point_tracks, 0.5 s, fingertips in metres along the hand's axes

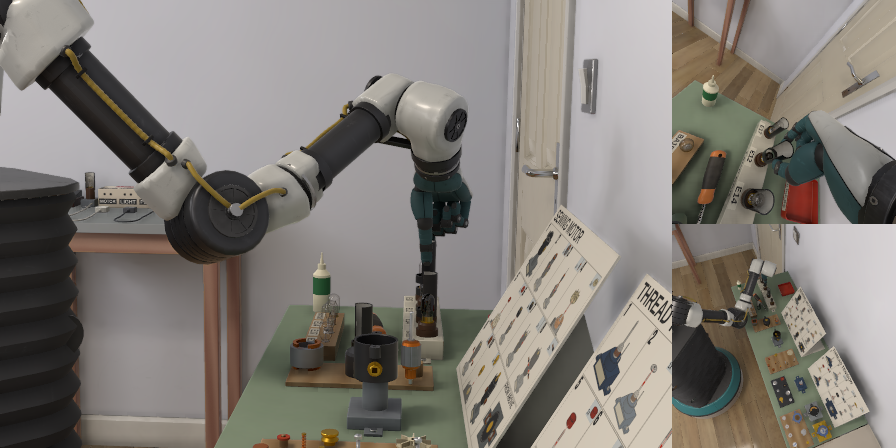R 129 41 1372, -1 99 15, 22 -15 97, 11, tips 15 30 124, 15 67 125, 7 45 63, -10 42 56, -22 42 51. Base. Camera 357, 1 -99 -15
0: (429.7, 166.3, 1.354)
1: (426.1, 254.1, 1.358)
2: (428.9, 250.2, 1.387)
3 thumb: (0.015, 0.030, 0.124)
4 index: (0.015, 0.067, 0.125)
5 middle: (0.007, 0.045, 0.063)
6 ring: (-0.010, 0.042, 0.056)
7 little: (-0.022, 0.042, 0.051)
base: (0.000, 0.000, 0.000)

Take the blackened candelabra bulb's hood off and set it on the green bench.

0: (392.5, 152.3, 1.395)
1: (389.6, 236.9, 1.404)
2: (391.9, 234.7, 1.423)
3 thumb: (0.015, 0.036, 0.123)
4 index: (0.016, 0.062, 0.124)
5 middle: (0.007, 0.044, 0.064)
6 ring: (-0.010, 0.042, 0.058)
7 little: (-0.021, 0.041, 0.053)
